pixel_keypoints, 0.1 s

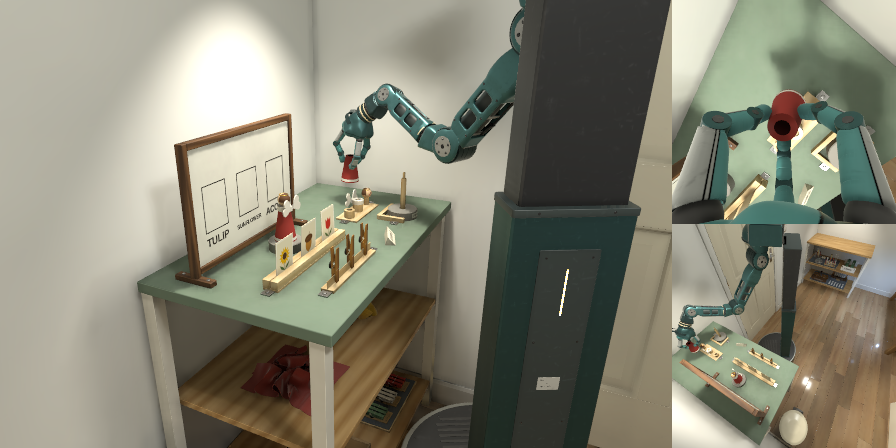R 46 -196 1597, -18 82 55, 92 34 -21, 34, tips 0 -25 152, 23 14 152, -20 12 152. Base. Camera 548, -1 -93 -36

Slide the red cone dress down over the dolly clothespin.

R537343479522395479534400480t500512495i484491493m515491492 B500500500
